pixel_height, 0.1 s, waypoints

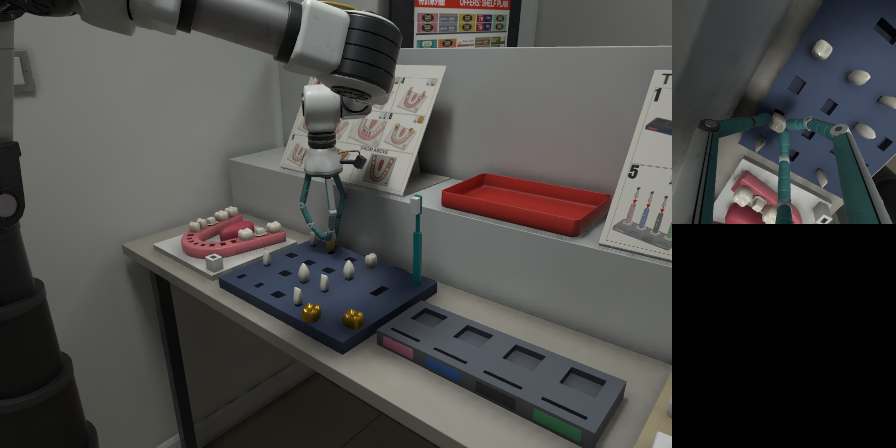R -34 418 1031, 1 100 0, -66 0 -75, 17, tips 0 -28 200, 8 4 199, -6 4 199. Base. Camera 466, -1 36 93, 100 3 0

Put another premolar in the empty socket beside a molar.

R294211102499449501486t500508498i495495498m505495497 B500500500
